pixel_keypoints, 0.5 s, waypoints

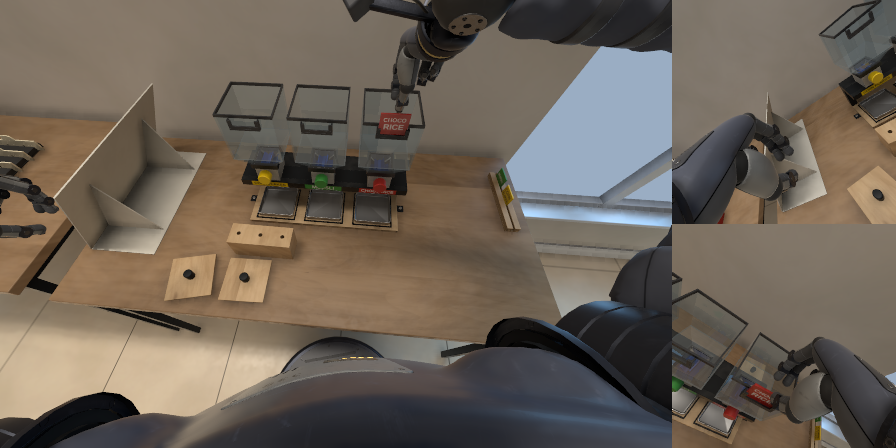R 112 -218 431, -2 43 90, 10 -90 43, 14, tips 15 32 124, 23 62 126, 6 61 125, -10 40 66, -22 39 59. L -461 -10 386, 0 29 96, -1 96 -29, 18, tips 15 -30 124, 23 -63 125, 6 -64 125, -10 -40 66, -21 -39 60. Base. Camera 1405, 0 -52 -85

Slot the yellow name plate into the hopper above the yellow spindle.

R624183517591317509595294515t500496500i500504499m500504500r500500500l500500500 L109438500t500500500i500500500m500499500r500500500l500500499 B500500500
